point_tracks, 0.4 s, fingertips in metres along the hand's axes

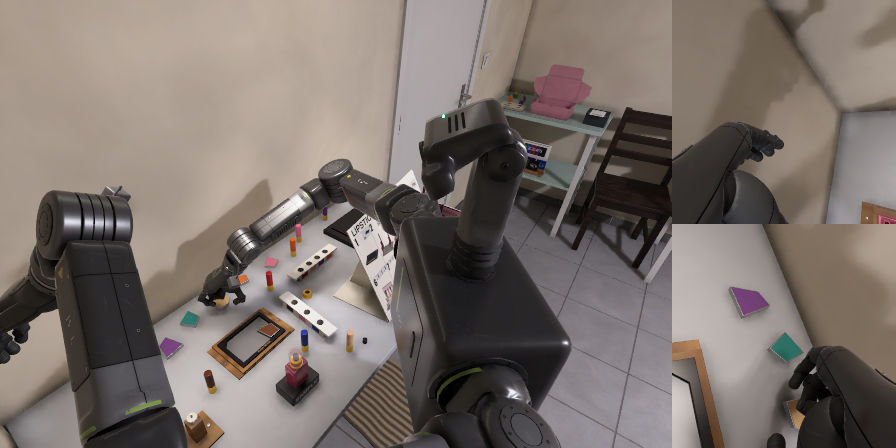R -309 228 1104, 12 79 61, -99 11 5, 31, tips 16 15 107, 16 79 108, 6 44 74, -10 40 66, -21 39 60. L -367 154 527, -2 82 58, 100 -1 4, 96, tips 15 12 123, 21 -106 124, 4 -106 125, -13 -107 122, -28 -104 102. Base. Camera 1732, 1 -81 -58
0: (211.6, 274.1, 1.031)
1: (233.7, 303.3, 1.103)
2: (215.9, 305.2, 1.105)
3 thumb: (0.016, 0.015, 0.107)
4 index: (0.016, 0.079, 0.108)
5 middle: (0.006, 0.044, 0.074)
6 ring: (-0.010, 0.040, 0.066)
7 little: (-0.021, 0.039, 0.060)
10: (21.4, 270.7, 0.458)
11: (105.4, 336.6, 0.530)
12: (16.5, 338.5, 0.525)
13 thumb: (0.015, 0.012, 0.123)
14 index: (0.021, -0.106, 0.124)
15 middle: (0.004, -0.106, 0.125)
16 ring: (-0.013, -0.107, 0.122)
17 little: (-0.028, -0.104, 0.102)
base: (0.000, 0.000, 0.000)

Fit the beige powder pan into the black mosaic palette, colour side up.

0: (212.1, 263.1, 1.064)
1: (228.9, 297.4, 1.122)
2: (215.8, 291.6, 1.145)
4 index: (0.015, 0.079, 0.108)
6 ring: (-0.010, 0.041, 0.066)
7 little: (-0.021, 0.040, 0.060)
